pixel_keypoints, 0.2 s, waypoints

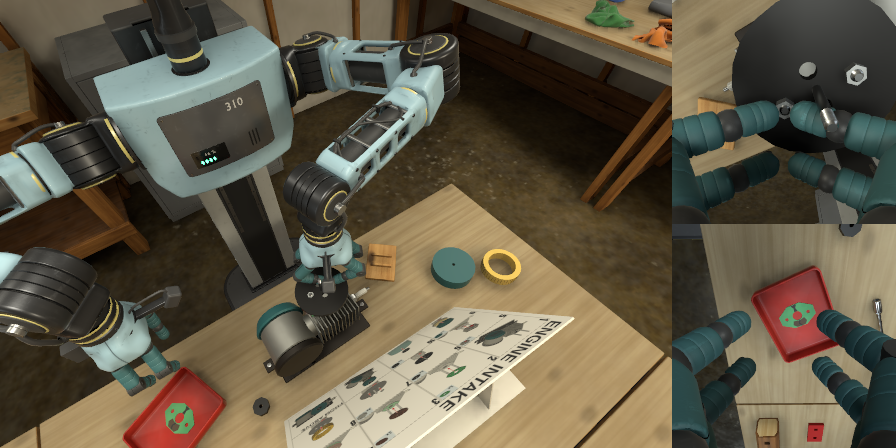R -274 200 510, 7 60 79, 54 64 -54, 41, tips 18 -29 131, 19 29 131, -19 28 131, -19 -29 131. L -10 94 615, 7 60 79, -99 11 0, 5, tips 19 11 110, 19 -11 109, -19 -11 109, -19 10 109. Base. Camera 723, -7 -60 -79

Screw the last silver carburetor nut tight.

R272652500315667502325723498t500500500i500500500m500500500r500500500 L488519500489576500500574500t500497500i500504500m500504500r500496500 B500500500
